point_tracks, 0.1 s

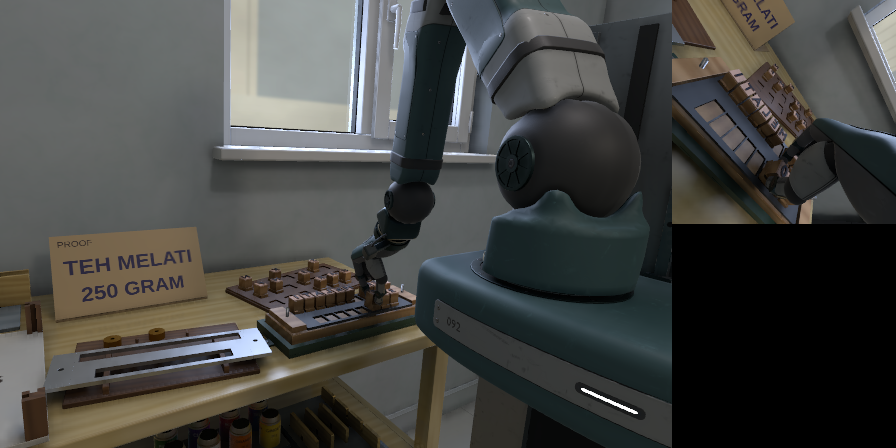R 72 137 852, 14 94 32, -55 -20 81, 8, tips 16 30 124, 15 62 125, 7 45 63. Base. Camera 365, 5 -98 -20
0: (364.7, 236.4, 0.813)
1: (376.6, 296.1, 0.840)
2: (367.6, 291.3, 0.864)
3: (0.016, 0.030, 0.124)
4: (0.015, 0.062, 0.125)
5: (0.007, 0.045, 0.063)
base: (0.000, 0.000, 0.000)

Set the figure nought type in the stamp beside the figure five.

0: (364.6, 238.5, 0.814)
1: (375.1, 297.4, 0.845)
2: (368.7, 293.9, 0.861)
3: (0.017, 0.039, 0.121)
4: (0.017, 0.052, 0.122)
